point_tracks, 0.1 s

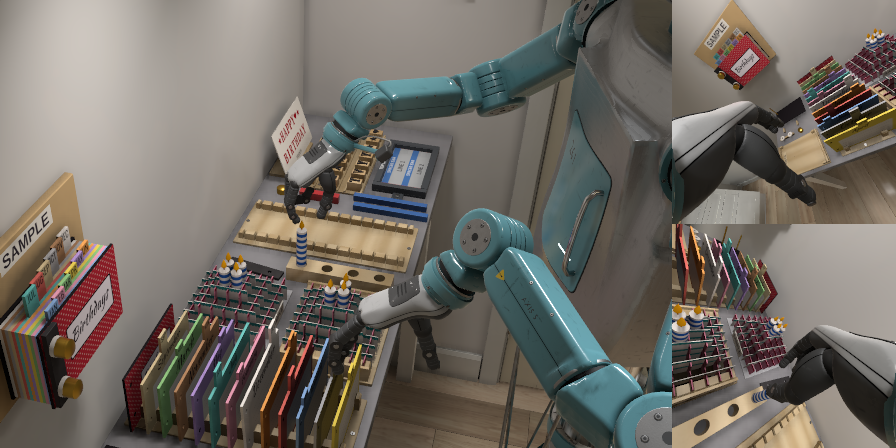R -48 -17 1518, -3 82 58, -93 18 -31, 18, tips 15 24 125, 15 70 125, 7 44 74. L 62 169 1068, -3 82 57, 100 3 2, 96, tips 15 12 123, 21 -106 124, 4 -106 125. Base. Camera 1016, 3 -82 -57
0: (308.8, 155.0, 1.449)
1: (317.8, 211.6, 1.524)
2: (297.5, 215.5, 1.512)
3: (0.015, 0.024, 0.125)
4: (0.015, 0.070, 0.125)
5: (0.007, 0.044, 0.074)
10: (391.9, 284.0, 0.999)
11: (431.6, 360.1, 1.069)
12: (338.4, 358.1, 1.066)
13: (0.015, 0.012, 0.123)
14: (0.021, -0.106, 0.124)
15: (0.004, -0.106, 0.125)
base: (0.000, 0.000, 0.000)

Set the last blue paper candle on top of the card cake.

0: (302.6, 152.6, 1.473)
1: (311.3, 207.8, 1.550)
2: (292.1, 212.9, 1.534)
3: (0.015, 0.023, 0.125)
5: (0.007, 0.043, 0.074)
